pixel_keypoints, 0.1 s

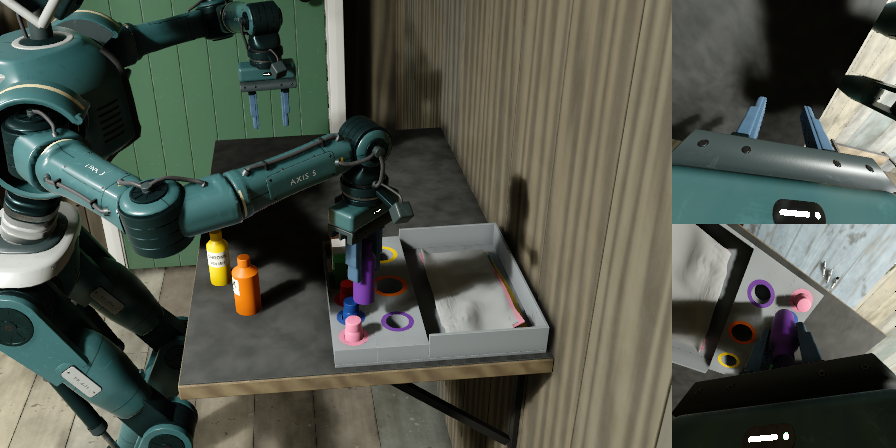R 43 66 1183, 2 87 50, -66 38 -65, 33. L -133 -210 1581, 4 87 50, -99 10 -11, 49. Base. Camera 1608, -3 -87 -50

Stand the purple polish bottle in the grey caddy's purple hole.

R548461502558554500538574503 L430260500
